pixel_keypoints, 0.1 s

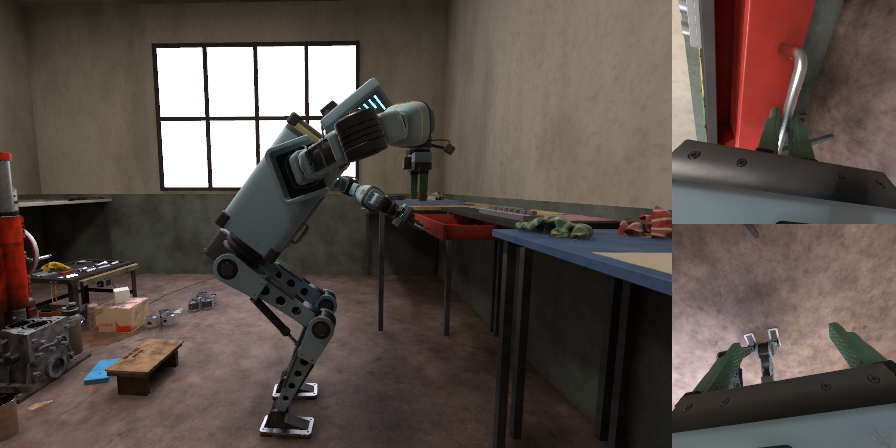R 239 -82 975, 0 99 11, -2 11 -99, 110. L 398 14 1587, 85 52 4, -52 85 10, 12. Base. Camera 921, 0 -99 -11

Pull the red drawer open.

R581395500576456500586458500 L560483500580505499582501500 B500500500
